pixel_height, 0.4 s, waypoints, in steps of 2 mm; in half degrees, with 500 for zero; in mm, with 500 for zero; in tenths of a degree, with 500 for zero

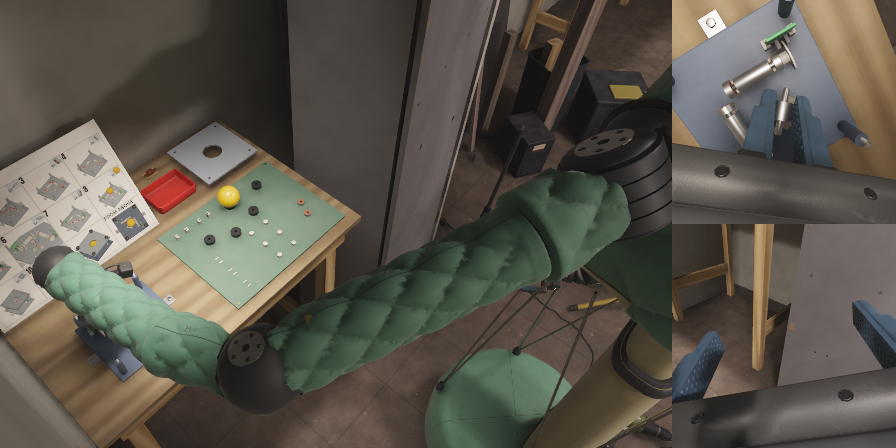R 548 1290 892, -97 14 17, 11 -34 93, 110. L -409 1041 573, 34 94 5, 12 1 -99, 15. Base. Camera 1983, 2 78 63, 100 -3 0

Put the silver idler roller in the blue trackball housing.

R514266346501499500500 L125329457499505501497 B500500499
